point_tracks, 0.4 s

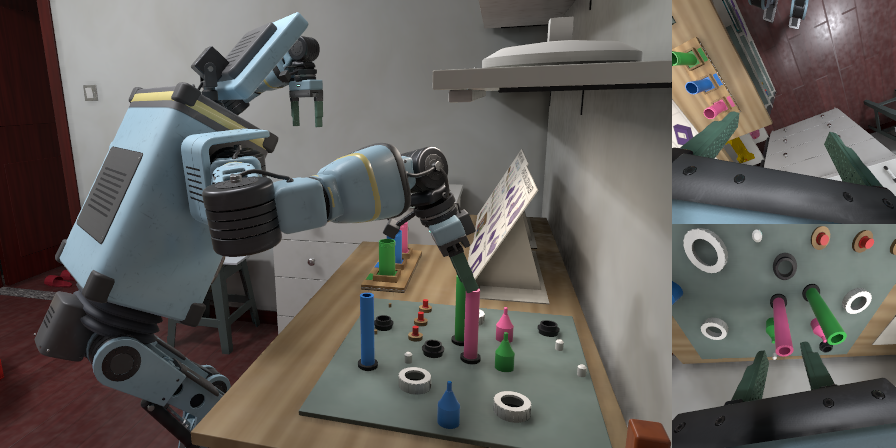R 226 95 889, 43 88 21, 3 -24 97, 42. L -86 -302 1532, 3 97 24, -60 -17 78, 110. Base. Camera 476, -3 -97 -24
0: (439.0, 216.8, 0.864)
1: (469.9, 284.6, 0.859)
2: (462.0, 272.1, 0.919)
10: (304.4, 79.8, 1.503)
11: (294.3, 121.1, 1.583)
12: (318.8, 122.1, 1.481)
base: (0.000, 0.000, 0.000)

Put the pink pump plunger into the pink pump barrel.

0: (445.1, 239.1, 0.873)
1: (476.3, 305.9, 0.868)
2: (468.1, 292.3, 0.928)
10: (304.5, 79.8, 1.503)
11: (294.4, 121.2, 1.583)
12: (318.9, 122.1, 1.481)
